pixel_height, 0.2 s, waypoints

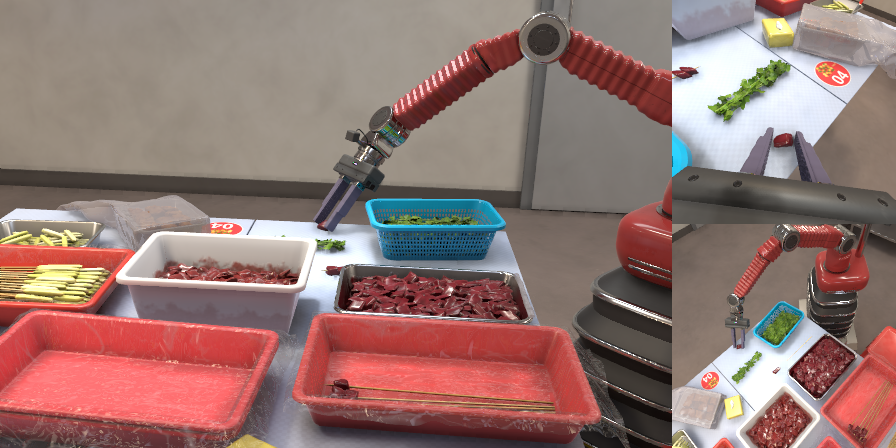R -13 595 1725, -54 77 -34, -54 0 84, 39. Camera 613, 1 33 94, 100 -2 0

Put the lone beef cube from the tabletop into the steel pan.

R324221018500500501494
